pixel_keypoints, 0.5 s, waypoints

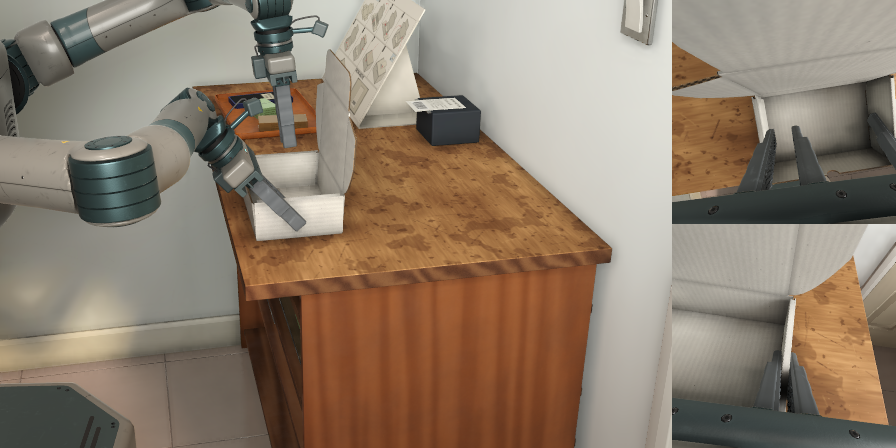R -68 -7 1591, 64 64 43, 20 40 -89, 8. L -89 -159 1727, 11 91 40, 20 37 -91, 24. Base. Camera 682, 0 -91 -41

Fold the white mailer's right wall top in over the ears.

R413426501459491499461499502 L462301443464405443466400431 B500500500
